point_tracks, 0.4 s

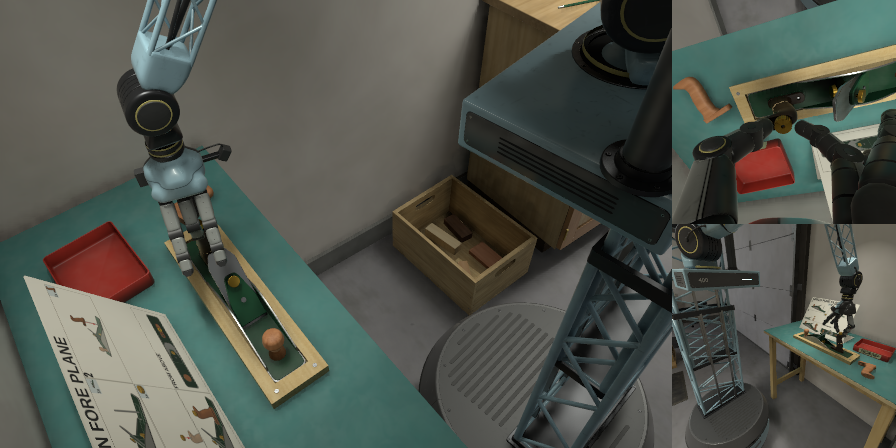R -271 -7 1065, 7 66 75, 32 70 -64, 29, tips 0 -27 175, 30 123 158, 0 25 178, -30 121 160. Base. Camera 923, -8 -66 -75
0: (176.0, 174.0, 0.975)
1: (191.7, 210.6, 1.081)
2: (195.7, 228.2, 1.050)
3: (0.000, -0.027, 0.175)
4: (0.030, 0.123, 0.158)
5: (0.000, 0.025, 0.178)
6: (-0.030, 0.121, 0.160)
base: (0.000, 0.000, 0.000)

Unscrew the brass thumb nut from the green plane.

0: (175.9, 173.9, 0.976)
1: (201.9, 211.0, 1.079)
2: (185.1, 227.7, 1.053)
4: (0.030, 0.124, 0.157)
6: (-0.030, 0.125, 0.157)
